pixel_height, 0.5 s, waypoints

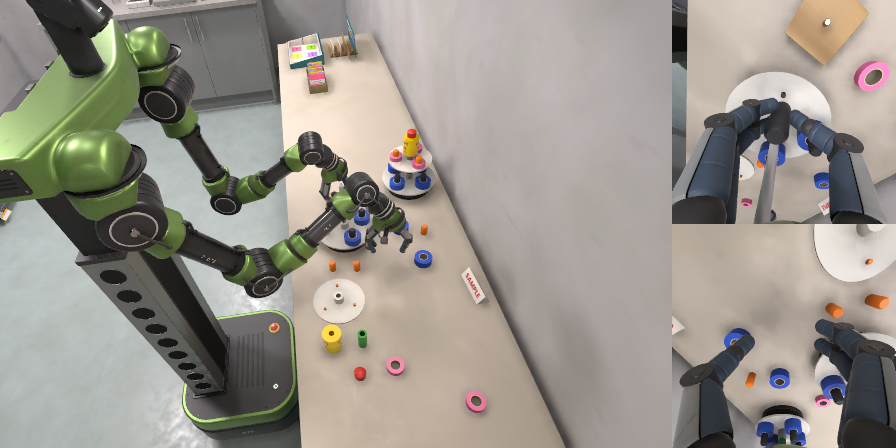R 85 912 744, 0 100 0, -99 0 17, 67, tips 0 -42 146, 12 42 147, -12 42 147. L -67 931 980, -2 100 -7, 88 5 47, 10, tips 0 12 143, 12 -14 146, -12 -15 146. Base. Camera 1044, -5 73 68, 100 7 0

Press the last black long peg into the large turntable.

R387246132500500500499t500500500i500500500m500500500 L335199109499501501490t500470482i500531482m500532482 B500500500
